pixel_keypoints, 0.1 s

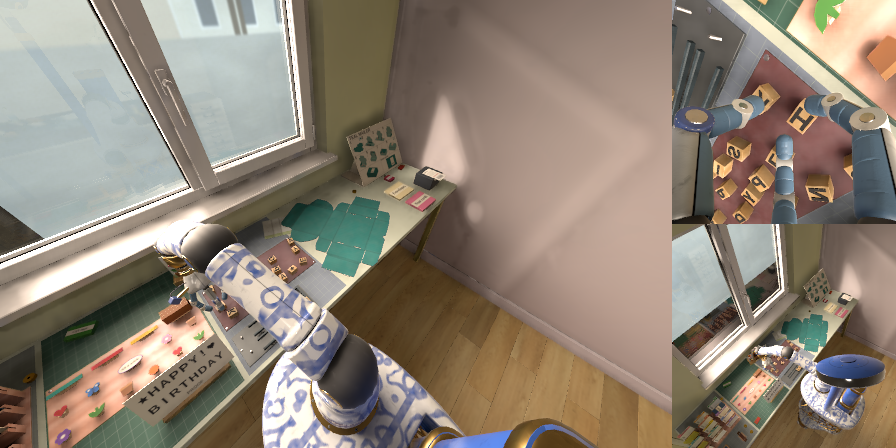R -402 271 757, 33 84 43, -69 -9 72, 43, tips 0 -29 146, 26 15 147, -25 15 146. Base. Head -46 44. Camera 1537, 0 -72 -69

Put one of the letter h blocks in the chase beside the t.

R361579504385624499378613508t500500500i500500500m500500500 B500500500
